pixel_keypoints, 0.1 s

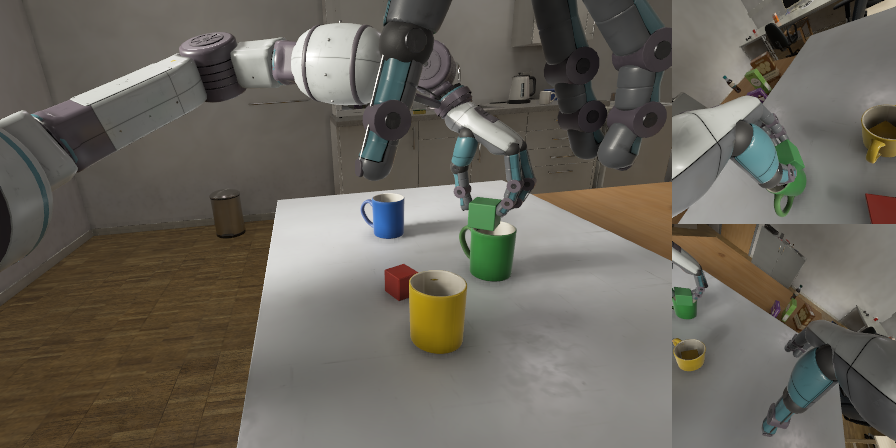R 95 -50 241, 7 94 35, 99 -9 6, 119, tips 21 -14 152, 30 130 154, 6 130 155. L 258 -37 669, 5 94 32, -82 -15 56, 39, tips 21 -26 153, 30 -85 155, 6 -86 154. Camera 373, -7 -94 -35

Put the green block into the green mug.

R668090500t500500500 L663358537644458527671461546t502477495i500516496m501507498
